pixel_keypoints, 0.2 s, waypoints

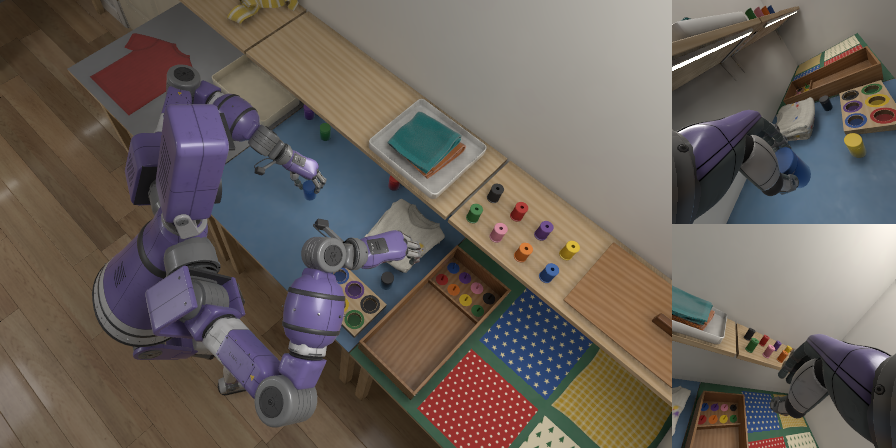R 139 67 1201, 38 33 86, 88 -40 -24, 30, tips 15 24 125, 21 69 125, 4 69 125, -13 70 122. L -83 -114 1672, 13 49 86, -97 -14 22, 34, tips 16 -22 124, 24 -70 125, 6 -71 125, -11 -43 56. Base. Camera 2353, 1 -47 -88

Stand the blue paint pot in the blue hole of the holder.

R544523511552552510569541511t500500500m500501500r500500500 L465414507466446506479448508t500488498i499505498m500505499r500500500 B500500500
